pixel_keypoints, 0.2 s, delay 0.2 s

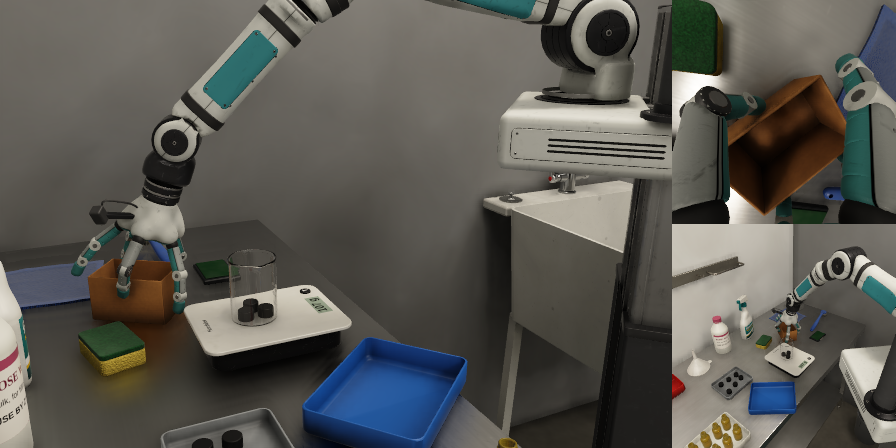R -331 95 1053, -34 91 25, 9 -23 97, 104, tips 0 -44 144, 86 -28 147, 41 56 148, -39 53 147, -86 -28 146. Camera 1364, 0 -95 -30

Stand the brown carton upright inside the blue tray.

R319485500286599508312568492t500508499m495493500r505494500l500500500
